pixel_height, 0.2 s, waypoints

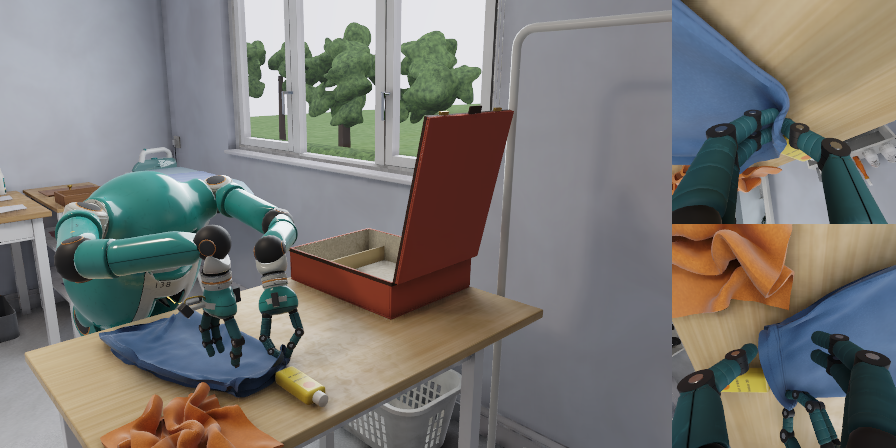R -233 534 1037, 4 100 0, -66 3 75, 59, tips 0 -38 145, 12 38 147, -12 38 147. L -119 586 1142, 17 89 -43, 98 -18 2, 0, tips 0 3 144, 12 -13 146, -12 -14 146. Base. Camera 624, 0 25 97, 100 1 0

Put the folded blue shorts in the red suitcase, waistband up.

R232358079506505507498t500501500i500499500m500499500 L285351038500499500500t500476484i500522490m500519491 B500500500
